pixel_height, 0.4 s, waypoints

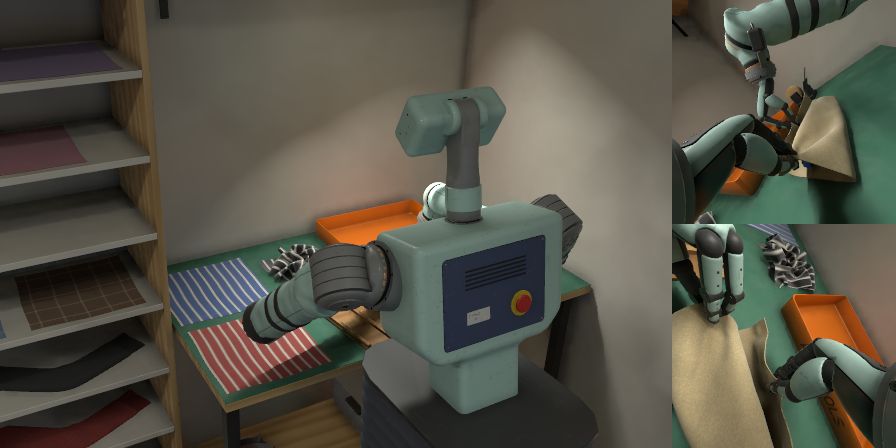R 235 969 1744, 22 96 -16, -78 27 57, 0, tips 13 33 105, 19 41 105, 4 37 104. L 165 964 1654, 31 89 34, -39 45 -81, 0, tips 13 -33 105, 18 -41 105, 4 -38 105. Base. Camera 1013, 1 44 90, 100 -2 0

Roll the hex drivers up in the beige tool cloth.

R416263044t502527487i496482490m500492495 L390280041478497487500t503470485i497519490m500509495
